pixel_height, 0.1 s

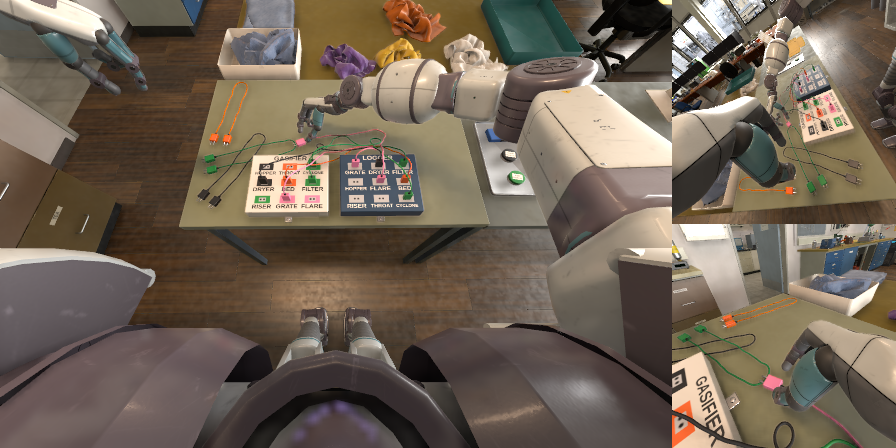R -116 660 626, -45 83 -34, -57 3 82, 19, tips 21 31 153, 22 86 155, 9 55 93. L -462 345 464, -1 100 0, -96 -1 -27, 19, tips 21 -31 153, 22 -86 155, 9 -55 93. Base. Head 0 69. Camera 697, 0 93 36, 100 0 0

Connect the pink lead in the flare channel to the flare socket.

R303136023496513508501t500500500i500500500m500500500 L124083352500500500501t500501501i500500500m500500500
